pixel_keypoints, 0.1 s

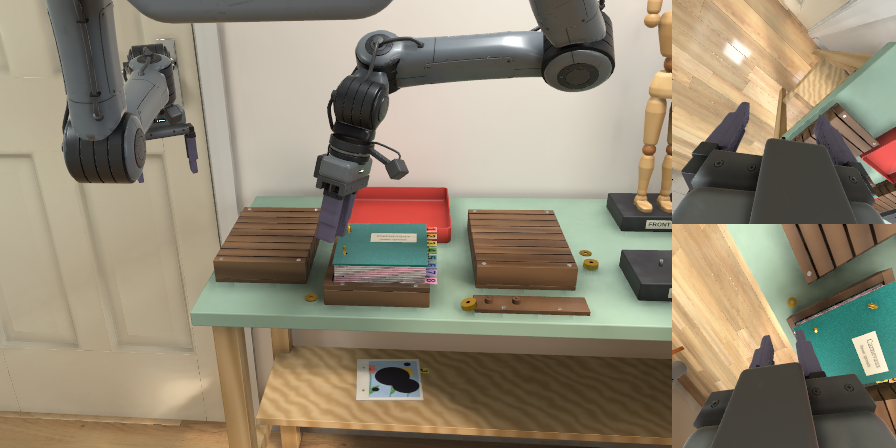R -6 10 1069, -21 92 32, 42 -21 88, 34. L -333 -106 1316, 4 90 43, 92 -20 34, 94. Base. Camera 599, -4 -90 -43

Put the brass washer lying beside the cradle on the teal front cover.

R484428513477542519486523519 L322330500360411500302426500
